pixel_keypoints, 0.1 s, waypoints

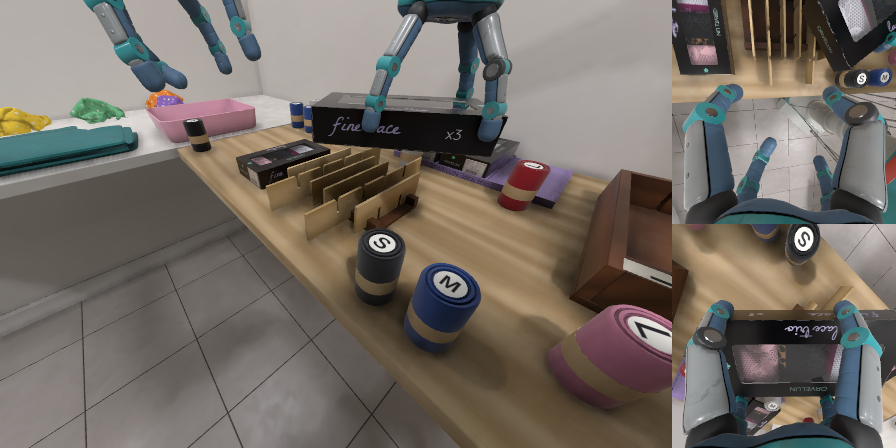R 93 -121 243, -3 79 61, -55 -52 65, 126, tips 0 -72 122, 72 0 123, 0 73 122, -73 0 122. L -138 -152 218, 26 76 59, 96 -18 -20, 68, tips 0 60 123, 63 0 123, 0 -22 123, -62 0 123. Base. Camera 212, 0 -79 -62

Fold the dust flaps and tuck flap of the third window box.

R660118583660359560576317562t499515504i481502505m493475506r518502505 L244071505401242500321287504t500500500i500500500m500501500r500500500 B500500500
